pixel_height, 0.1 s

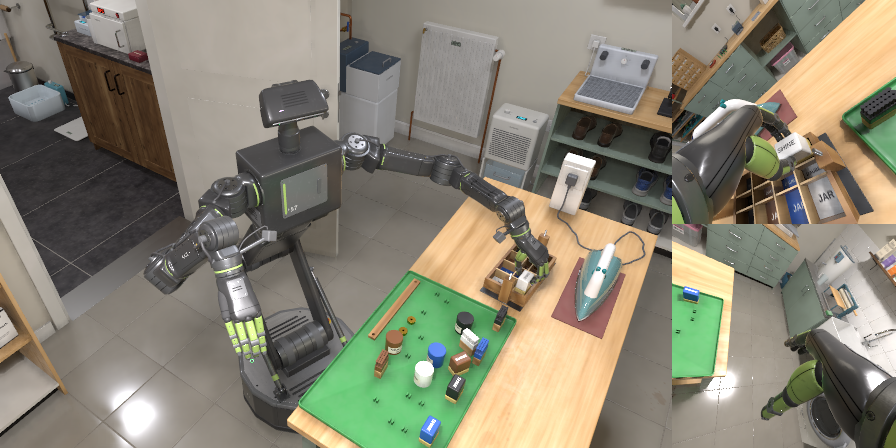R -178 906 731, 0 100 0, 43 0 -90, 96, tips 15 -12 123, 21 106 124, 4 106 125, -13 107 122, -28 104 102. L 585 1157 1143, 1 100 0, -78 0 62, 28, tips 14 -25 124, 24 -68 125, 6 -69 125, -10 -43 56, -22 -42 50. Base. Camera 1256, 0 64 77, 100 0 0

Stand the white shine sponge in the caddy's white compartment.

R250329350t500500500 L525278085500500500485t501488497i499506499m500505498r500500500l501501501 B500500500
